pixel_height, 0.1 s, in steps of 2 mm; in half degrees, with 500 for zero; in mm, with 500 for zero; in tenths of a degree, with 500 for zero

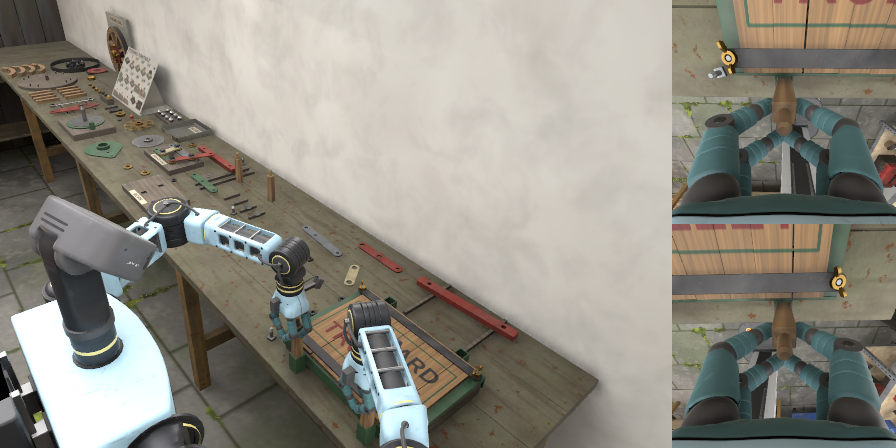R 82 841 669, 1 100 -1, 64 -1 -77, 16, tips 18 -16 130, 19 16 130, -19 5 126, -19 -6 126. L -79 839 860, -1 100 1, 64 1 -77, 16, tips 19 16 130, 19 -16 130, -19 -5 127, -19 5 127. Base. Camera 1797, 2 53 85, 100 -3 0

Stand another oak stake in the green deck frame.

R362404475500500500485t500518493i500470484m500484491r500516490 L290334476500500500485t500483493i500530484m500516491r500484491 B500500500
